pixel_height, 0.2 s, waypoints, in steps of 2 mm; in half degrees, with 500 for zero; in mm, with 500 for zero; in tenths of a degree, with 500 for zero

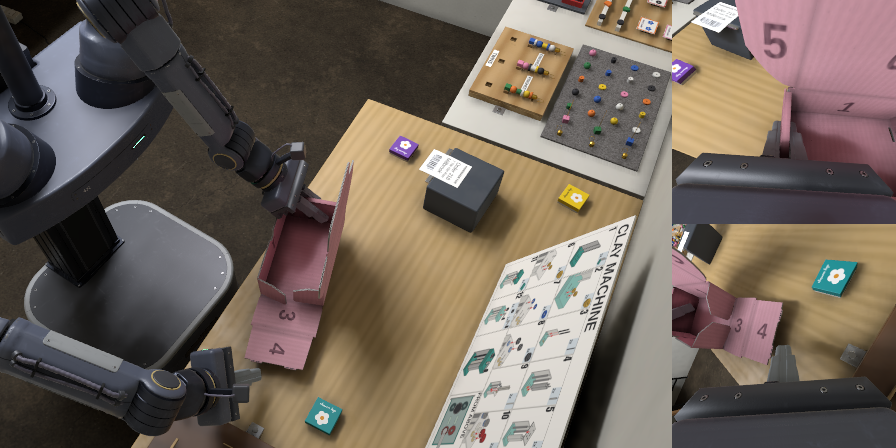R -137 1075 429, 49 74 47, 14 46 -88, 0. L -25 1060 748, 69 71 -14, -21 1 -98, 9. Base. Camera 1896, 0 83 56, 100 0 0

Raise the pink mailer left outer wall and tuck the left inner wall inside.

R258369409500501500501 L321202435500500500491 B500500500
